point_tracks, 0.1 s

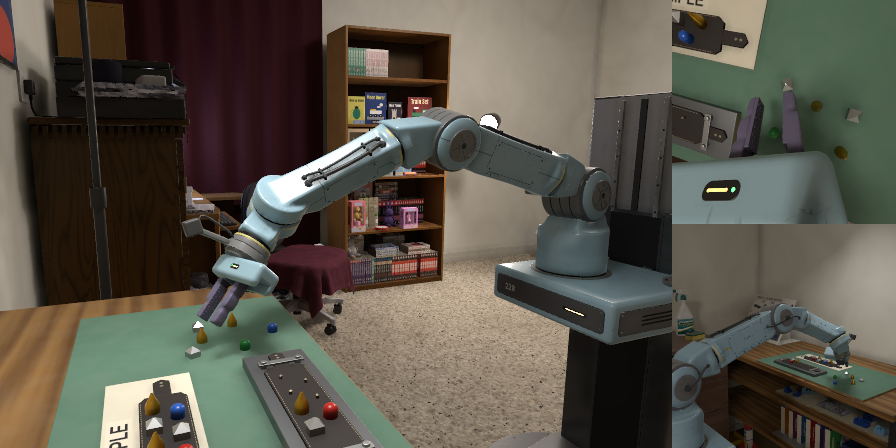R -183 127 722, -47 80 -37, -71 -10 70, 24. Base. Camera 1095, 0 -99 -17
0: (252.0, 243.1, 0.766)
1: (215.8, 314.5, 0.707)
2: (199.5, 307.8, 0.737)
base: (0.000, 0.000, 0.000)

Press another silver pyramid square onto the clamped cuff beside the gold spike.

0: (249.3, 246.9, 0.776)
1: (213.3, 317.7, 0.717)
2: (197.4, 310.8, 0.748)
